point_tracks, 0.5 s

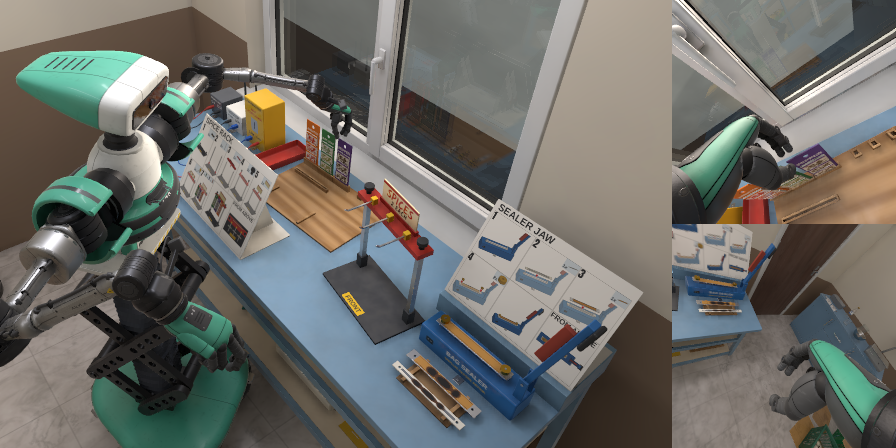R -206 231 1016, -4 75 66, 98 17 -14, 38, tips 15 21 124, 23 73 126, 6 73 125, -10 40 66, -21 39 59. L 16 -305 1988, -2 78 62, -70 43 -56, 17, tips 15 -31 125, 23 -62 126, 6 -63 125, -10 -40 66, -22 -39 60. Base. Camera 1317, 4 -75 -66
0: (208.5, 311.6, 0.937)
1: (199.9, 353.6, 1.020)
2: (231.5, 360.4, 1.012)
3: (0.015, 0.021, 0.124)
4: (0.023, 0.073, 0.126)
5: (0.006, 0.073, 0.125)
6: (-0.010, 0.040, 0.066)
7: (-0.021, 0.039, 0.059)
10: (340.7, 100.1, 1.913)
11: (335.9, 134.4, 1.978)
12: (343.4, 130.7, 1.998)
13: (0.015, -0.031, 0.125)
14: (0.023, -0.062, 0.126)
15: (0.006, -0.063, 0.125)
16: (-0.010, -0.040, 0.066)
17: (-0.022, -0.039, 0.060)
base: (0.000, 0.000, 0.000)

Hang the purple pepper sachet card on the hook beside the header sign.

0: (208.5, 311.8, 0.937)
1: (199.8, 353.7, 1.020)
2: (231.4, 360.5, 1.012)
5: (0.006, 0.074, 0.125)
10: (342.0, 103.6, 1.924)
11: (338.0, 136.9, 1.992)
12: (343.1, 134.4, 2.006)
13: (0.015, -0.037, 0.125)
14: (0.023, -0.056, 0.126)
15: (0.006, -0.058, 0.125)
17: (-0.021, -0.039, 0.059)
